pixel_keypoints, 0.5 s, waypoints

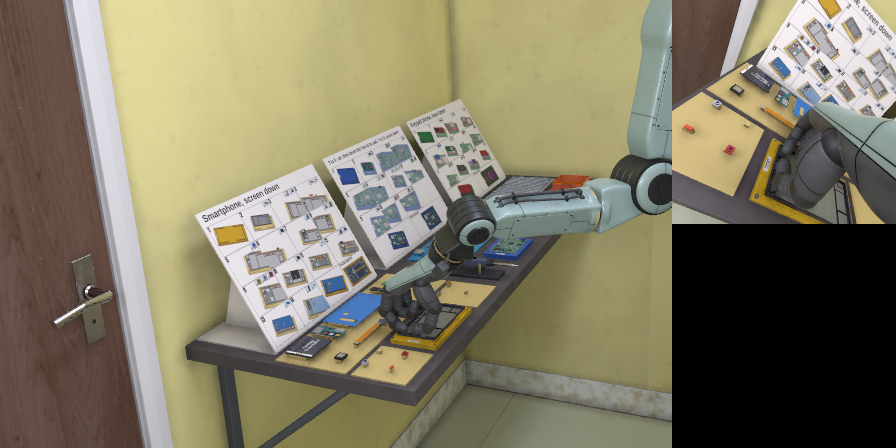R 143 206 1478, 9 95 29, -82 -10 57, 0, tips 22 42 129, 24 71 131, 8 52 87, -13 48 78. Base. Camera 649, -9 -95 -29

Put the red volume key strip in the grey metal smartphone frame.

R569559506579648505567646507t500501500i500499500m500501502r500500501 B500500500
